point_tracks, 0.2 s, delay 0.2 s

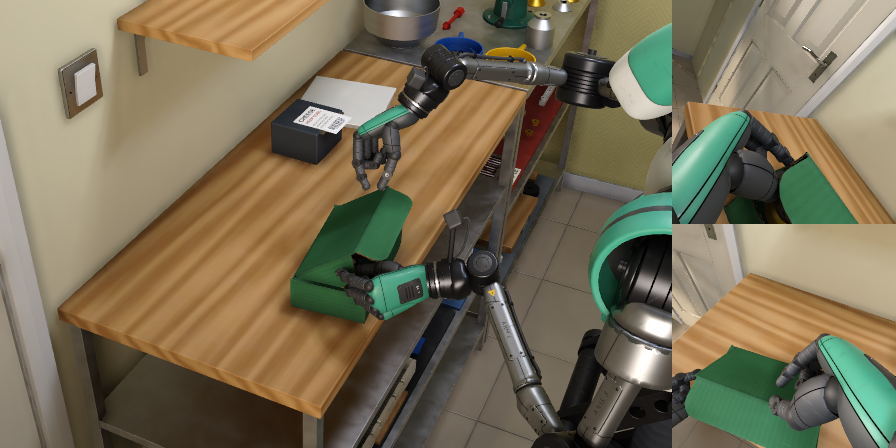R 63 -70 1524, -5 99 10, -94 -8 33, 3, tips 15 33 124, 16 60 125, 6 43 75, -10 40 66, -21 39 59. L 15 80 1468, -74 -16 65, 64 -45 62, 0, tips 16 -37 124, 18 -52 125, 6 -45 63, -10 -43 56, -22 -42 51. Base. Camera 1863, 2 -81 -59
0: (376.6, 109.2, 1.513)
1: (379.4, 181.7, 1.521)
2: (366.3, 180.9, 1.528)
3: (0.015, 0.033, 0.124)
4: (0.016, 0.060, 0.125)
5: (0.006, 0.043, 0.075)
6: (-0.010, 0.040, 0.066)
7: (-0.021, 0.039, 0.059)
10: (403.2, 287.7, 1.390)
11: (348.1, 269.6, 1.474)
12: (340.3, 275.6, 1.461)
13: (0.016, -0.037, 0.124)
14: (0.018, -0.052, 0.125)
15: (0.006, -0.045, 0.063)
16: (-0.010, -0.043, 0.056)
17: (-0.022, -0.042, 0.051)
base: (0.000, 0.000, 0.000)

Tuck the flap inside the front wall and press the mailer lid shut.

0: (379.1, 111.7, 1.515)
1: (381.0, 184.1, 1.523)
2: (366.3, 182.8, 1.531)
3: (0.015, 0.030, 0.125)
4: (0.016, 0.063, 0.125)
7: (-0.022, 0.039, 0.060)
10: (402.7, 287.9, 1.391)
11: (348.0, 270.0, 1.476)
12: (340.1, 276.0, 1.463)
13: (0.018, -0.050, 0.120)
14: (0.019, -0.037, 0.119)
16: (-0.010, -0.043, 0.055)
17: (-0.022, -0.042, 0.050)
